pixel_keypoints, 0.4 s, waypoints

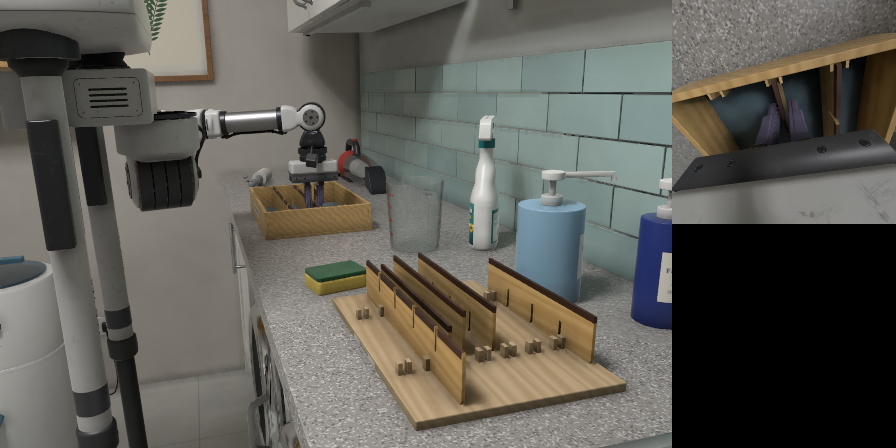R -52 -34 1331, 2 97 25, -97 8 -23, 14. Base. Camera 1248, -3 -97 -24

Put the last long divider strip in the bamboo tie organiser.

R475369484484443485470445485 B500500500
